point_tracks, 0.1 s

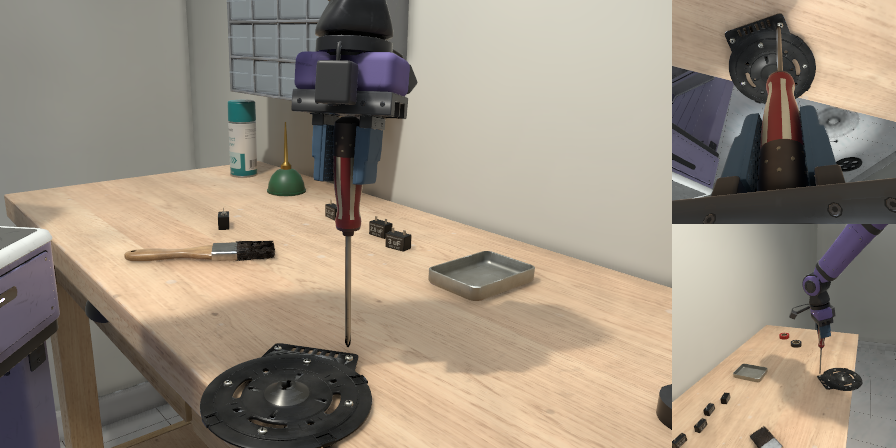R 9 -51 589, -7 99 12, 93 11 -36, 27. Camera 331, 1 -96 -29
0: (353.9, 36.3, 0.574)
1: (321.5, 166.7, 0.597)
2: (368.8, 170.6, 0.580)

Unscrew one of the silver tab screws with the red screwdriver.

0: (360.9, 36.3, 0.571)
1: (329.5, 164.9, 0.605)
2: (356.5, 171.1, 0.578)
